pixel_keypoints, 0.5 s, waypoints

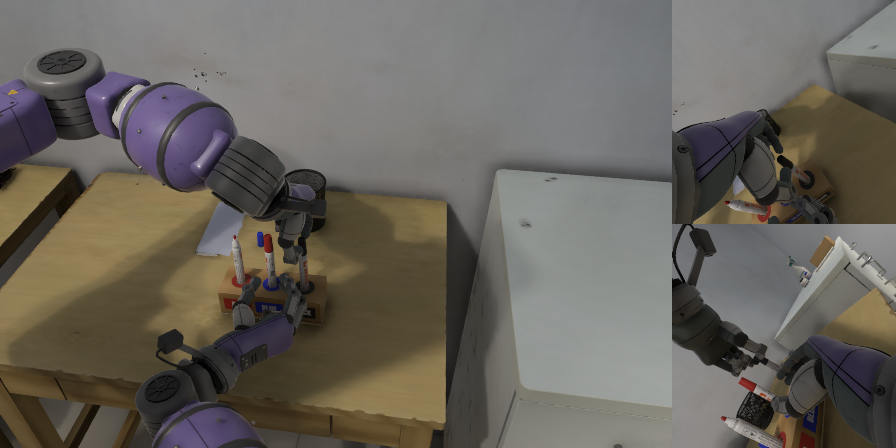R -96 88 822, -2 -64 77, 100 3 4, 25, tips 15 27 124, 23 67 125, 7 67 125, -10 40 66. L -51 35 825, 5 77 63, -24 62 -75, 13, tips 17 -27 106, 17 -67 108, 6 -43 74, -10 -41 66. Base. Camera 1428, 0 -77 -63

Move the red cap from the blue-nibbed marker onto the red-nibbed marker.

R427688500416588500450589500t500500500m500500500r500500499 L423402483427520482435496487t500501500i500500500m500500500r500500500 B500500500
